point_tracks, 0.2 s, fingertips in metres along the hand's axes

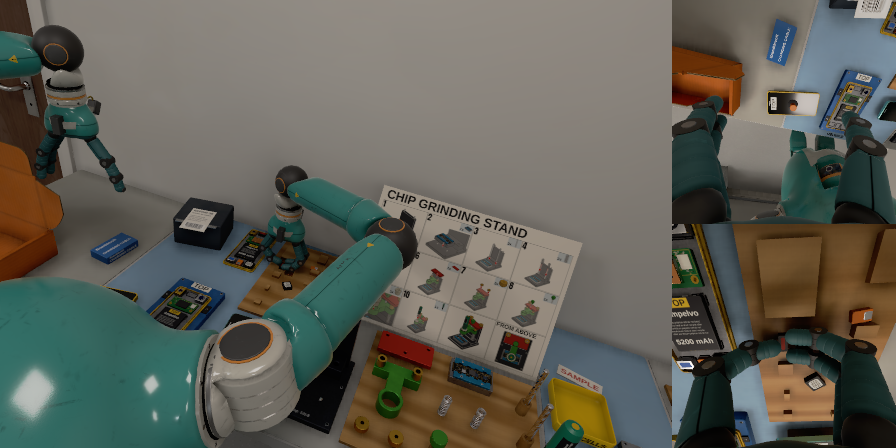R -132 103 1059, -16 83 54, 95 28 -15, 4, tips 0 -12 130, 12 10 130, -12 9 131. L -488 -90 826, -16 83 54, 98 21 -4, 126, tips 0 75 145, 12 -74 147, -12 -74 147. Base. Camera 687, 16 -83 -54
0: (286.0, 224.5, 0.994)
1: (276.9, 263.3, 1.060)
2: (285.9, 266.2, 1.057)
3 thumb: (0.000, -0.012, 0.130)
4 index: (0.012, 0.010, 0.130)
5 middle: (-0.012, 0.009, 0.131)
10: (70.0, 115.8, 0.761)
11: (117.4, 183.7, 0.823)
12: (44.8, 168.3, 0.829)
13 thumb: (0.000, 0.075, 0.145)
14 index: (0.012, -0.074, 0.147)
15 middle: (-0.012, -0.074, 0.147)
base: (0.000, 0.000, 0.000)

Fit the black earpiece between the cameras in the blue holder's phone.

0: (286.1, 223.7, 0.993)
1: (277.7, 262.9, 1.059)
2: (285.3, 265.3, 1.056)
3 thumb: (0.000, -0.006, 0.127)
4 index: (0.012, 0.007, 0.129)
5 middle: (-0.012, 0.004, 0.129)
